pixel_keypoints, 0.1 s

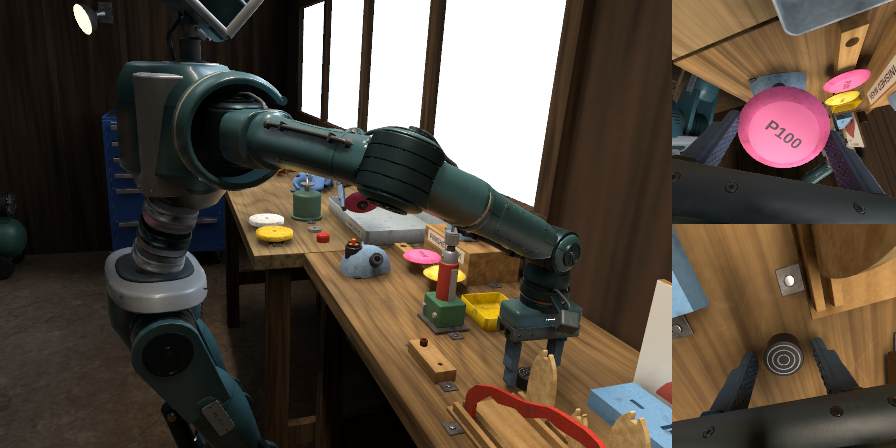R 300 233 814, -5 96 28, -97 2 -24, 58. L 67 -60 1348, 7 82 -57, 94 -24 -23, 89. Base. Camera 466, 4 -96 -29

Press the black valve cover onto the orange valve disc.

R703617500702721494680724506 L520411500543456501507470499
